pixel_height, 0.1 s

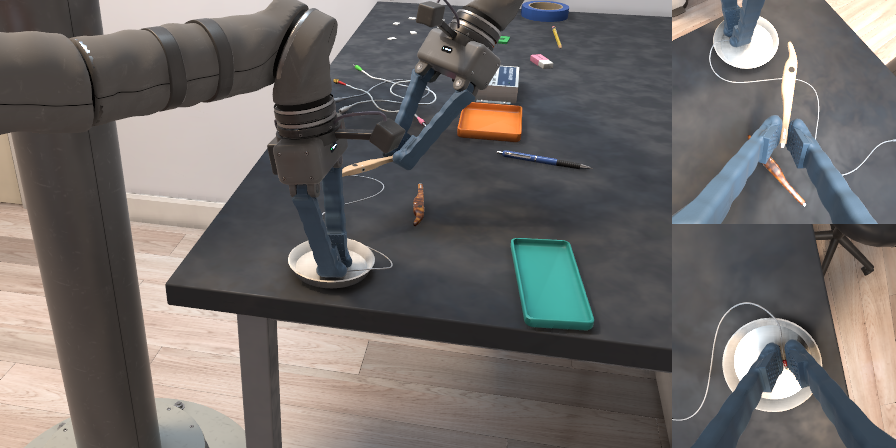R -2 468 764, 16 99 -5, -31 0 -95, 4. L 83 405 921, -51 79 -33, -54 0 84, 6. Camera 487, 0 48 88, 100 0 0

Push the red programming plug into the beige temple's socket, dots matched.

R332263016500500500503 L399154082500500500494
